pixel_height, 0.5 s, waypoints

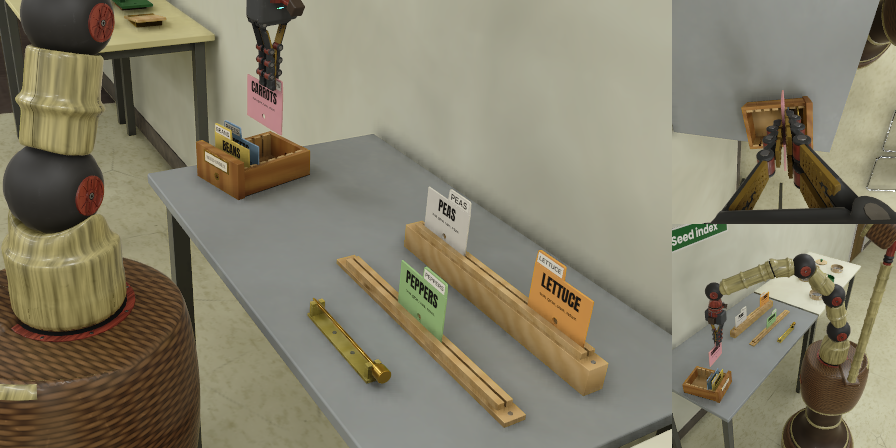R -112 516 1554, -2 100 4, -77 1 -64, 2. Base. Camera 775, 2 48 88, 100 -4 0

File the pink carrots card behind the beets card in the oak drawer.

R256095200501496500498 B500500500
